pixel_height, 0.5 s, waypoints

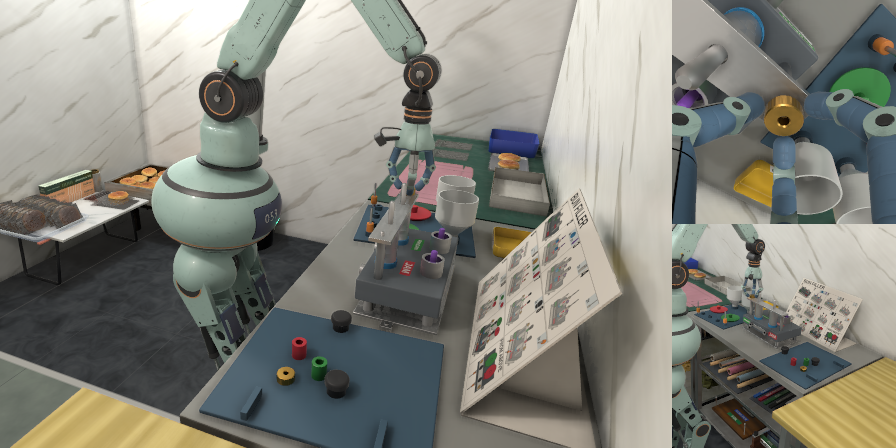R 189 345 1005, 1 100 0, 11 0 99, 34, tips 0 -25 146, 22 13 146, -21 13 147. Base. Camera 543, 2 41 91, 100 -5 0

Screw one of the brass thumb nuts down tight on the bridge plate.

R408186194500391500490t500505500i496497500m504497500 B500500500
